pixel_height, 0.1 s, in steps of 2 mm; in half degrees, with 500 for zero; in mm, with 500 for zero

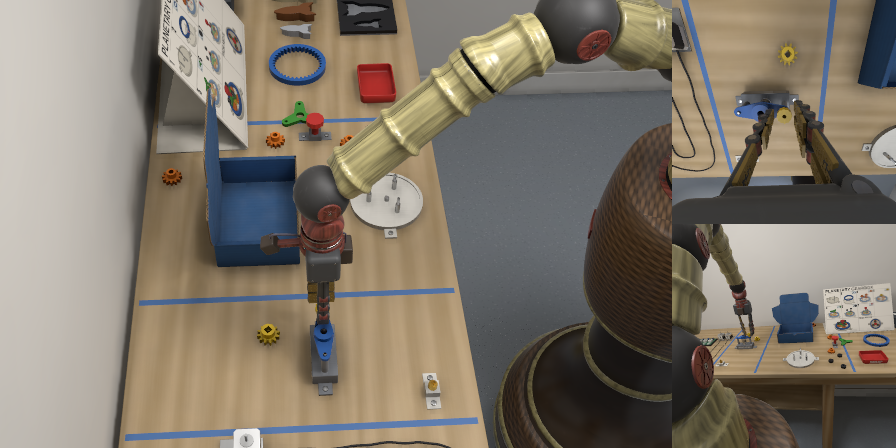R -5 1198 824, 1 100 0, -8 0 100, 33. Camera 2105, 1 77 64, 100 -2 0

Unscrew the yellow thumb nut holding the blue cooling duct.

R321303454500500500500
